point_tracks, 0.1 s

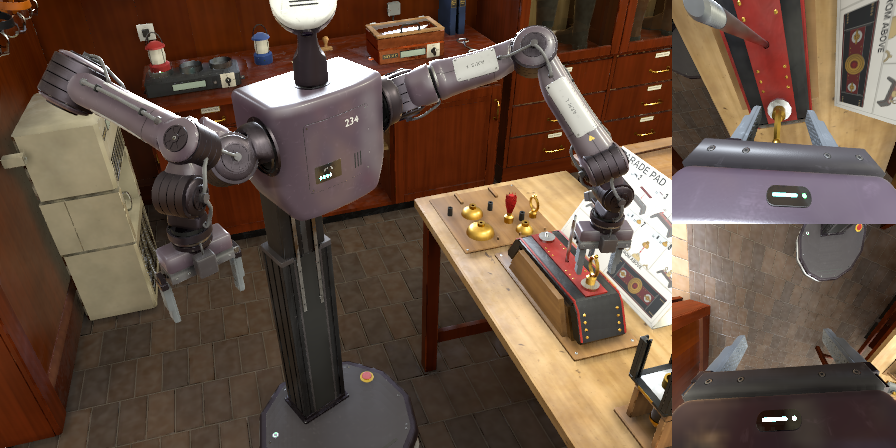R -218 126 1000, 7 82 57, 81 -38 45, 110. L 603 102 1369, 7 82 57, 100 -3 -7, 64. Base. Camera 1061, -7 -82 -57
0: (192.0, 240.3, 0.931)
1: (171.3, 314.3, 0.970)
2: (240.5, 280.6, 1.029)
10: (603.9, 224.6, 1.300)
11: (612.8, 266.3, 1.366)
12: (575.6, 267.3, 1.372)
base: (0.000, 0.000, 0.000)

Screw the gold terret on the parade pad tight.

0: (192.2, 239.6, 0.932)
1: (171.6, 313.7, 0.971)
2: (240.7, 280.0, 1.030)
10: (610.8, 218.2, 1.309)
11: (619.4, 259.7, 1.375)
12: (582.9, 261.6, 1.379)
